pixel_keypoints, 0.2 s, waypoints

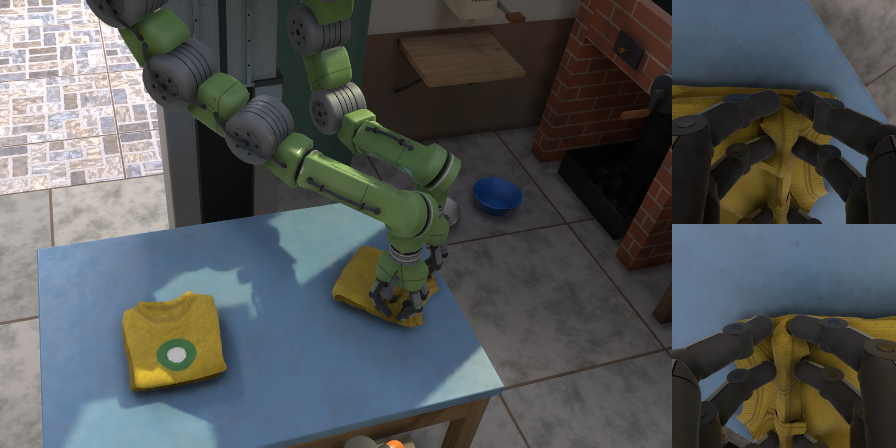R 120 163 1391, -4 71 70, -91 -31 27, 10, tips 19 -14 145, 18 12 144, -18 15 145, -18 -13 145. L 169 89 1475, -6 76 65, 92 30 -27, 8, tips 19 13 146, 18 -11 145, -18 -14 146, -18 13 145. Base. Camera 1096, 8 -72 -68

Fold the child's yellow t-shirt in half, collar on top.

R565559500576628495548616502t500488501i500516502m500514501r500485501 L587496500595568495569557502t500512500i500484501m500485501r500515501 B500500500
